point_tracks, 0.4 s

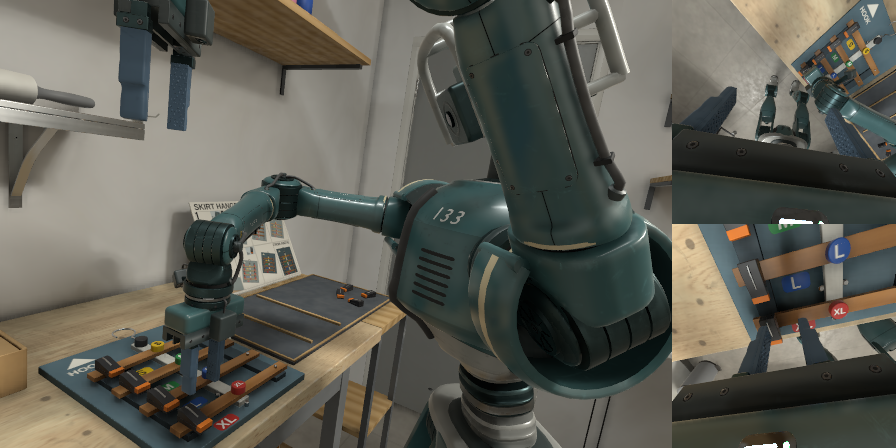R -202 231 583, -12 98 14, 50 -6 87, 35. L -183 -114 401, -13 98 15, -9 -16 98, 110. Base. Camera 425, 13 -98 -15
0: (206.6, 300.9, 0.566)
1: (185.4, 384.8, 0.559)
2: (214.5, 369.8, 0.607)
10: (165.2, -11.4, 0.383)
11: (177.5, 119.4, 0.464)
12: (131.2, 104.0, 0.337)
base: (0.000, 0.000, 0.000)

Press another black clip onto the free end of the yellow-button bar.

0: (242.3, 273.2, 0.672)
1: (224.4, 343.1, 0.667)
2: (247.7, 333.5, 0.713)
10: (165.8, -10.8, 0.384)
11: (177.9, 119.6, 0.466)
12: (131.9, 104.2, 0.338)
